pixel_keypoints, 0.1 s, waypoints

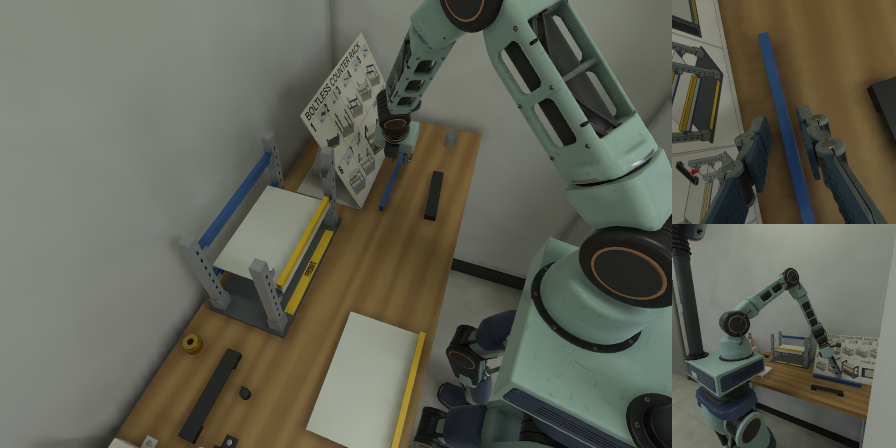R 175 -186 1030, 21 18 96, 93 27 -25, 28. Base. Camera 1564, -3 -62 -79

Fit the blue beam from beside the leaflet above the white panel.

R558391527551411524568417525 B500500500
